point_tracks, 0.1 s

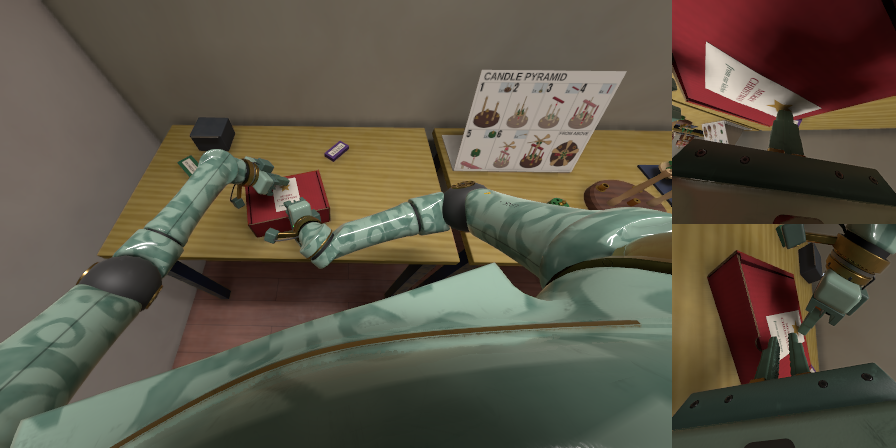R -130 -44 623, -48 -43 76, -12 -83 -54, 14. L -160 -132 692, 52 -1 85, -64 -67 38, 0. Base. Camera 1417, 0 -49 -87
0: (304.6, 226.2, 0.532)
1: (289.7, 212.5, 0.633)
2: (286.8, 201.9, 0.614)
10: (250.6, 173.5, 0.590)
11: (281.6, 178.5, 0.696)
12: (285.1, 182.3, 0.688)
base: (0.000, 0.000, 0.000)

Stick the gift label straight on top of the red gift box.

0: (315.3, 227.5, 0.517)
1: (298.3, 213.2, 0.618)
2: (295.7, 202.3, 0.599)
10: (249.7, 172.3, 0.583)
11: (281.0, 177.7, 0.689)
12: (284.6, 181.6, 0.682)
